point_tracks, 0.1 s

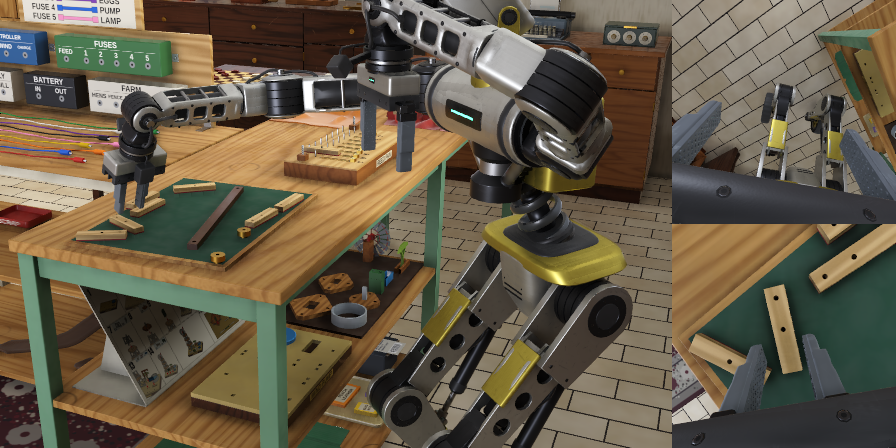R -407 -40 1659, -24 79 56, 72 -24 65, 35. L 72 -104 1222, -1 94 35, -38 -33 87, 110. Base. Camera 1371, 1 -94 -35
0: (135.2, 151.8, 1.592)
1: (116.1, 206.1, 1.641)
2: (140.6, 199.8, 1.677)
10: (386.9, 68.4, 1.180)
11: (366.3, 140.3, 1.278)
12: (404.6, 163.1, 1.166)
base: (0.000, 0.000, 0.000)

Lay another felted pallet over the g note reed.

0: (135.4, 153.8, 1.593)
1: (116.3, 208.0, 1.642)
2: (140.7, 201.7, 1.678)
